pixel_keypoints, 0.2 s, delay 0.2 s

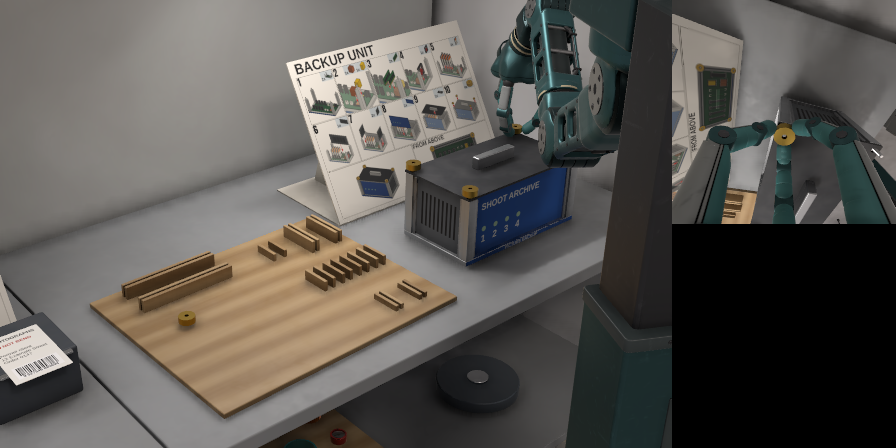R 326 -179 1798, 0 89 46, 40 42 -82, 22, tips 0 -19 151, 17 10 152, -17 10 152. Base. Camera 816, -1 -89 -46

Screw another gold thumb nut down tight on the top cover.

R682258500664350496689356504t500496501i502502501m500500501 B500500500
